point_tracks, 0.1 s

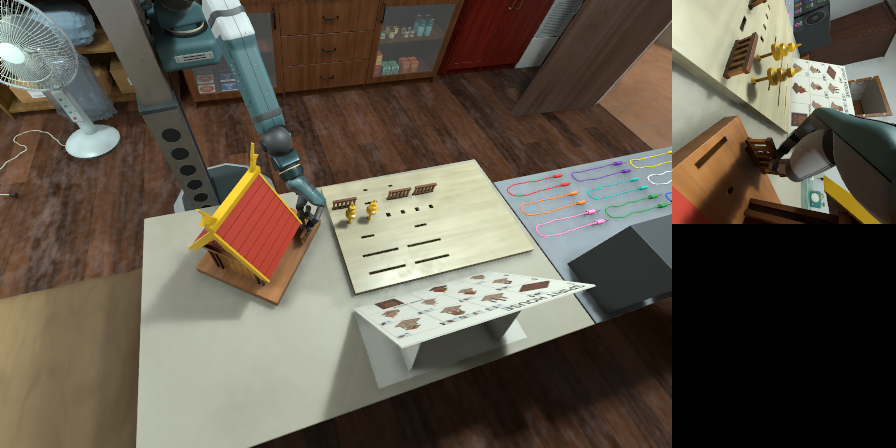R -79 6 836, -20 90 39, 94 29 -19, 0, tips 16 36 125, 17 54 126, 7 45 62. Base. Camera 1588, 8 -54 -84
0: (313.7, 183.8, 0.789)
1: (303.0, 224.1, 0.838)
2: (309.7, 226.2, 0.834)
3: (0.016, 0.036, 0.125)
4: (0.017, 0.054, 0.126)
5: (0.007, 0.045, 0.062)
base: (0.000, 0.000, 0.000)

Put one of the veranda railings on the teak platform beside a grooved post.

0: (314.1, 185.3, 0.795)
1: (303.4, 225.2, 0.844)
2: (310.1, 227.2, 0.840)
3: (0.017, 0.046, 0.122)
4: (0.018, 0.043, 0.122)
